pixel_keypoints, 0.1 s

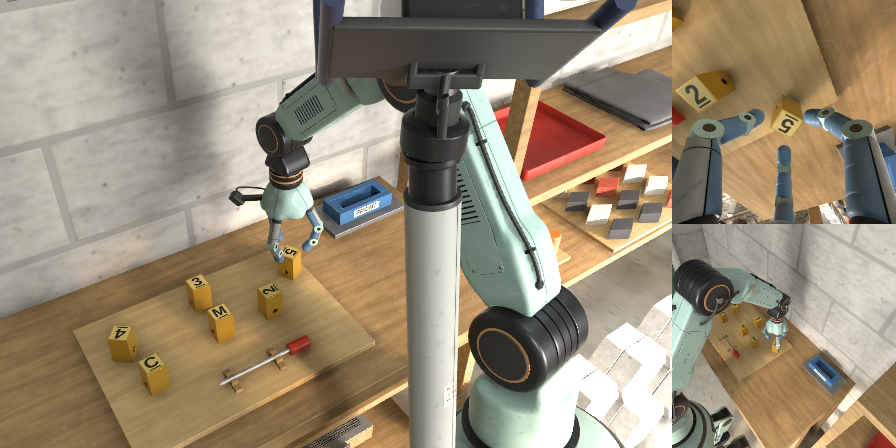R -92 40 1255, -2 78 62, 42 -56 72, 52, tips 0 -34 147, 29 17 147, -29 17 147. Base. Camera 904, 3 -78 -62

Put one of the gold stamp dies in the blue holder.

R450454501442545501460513501t500500500i500500500m500500500 B500500500
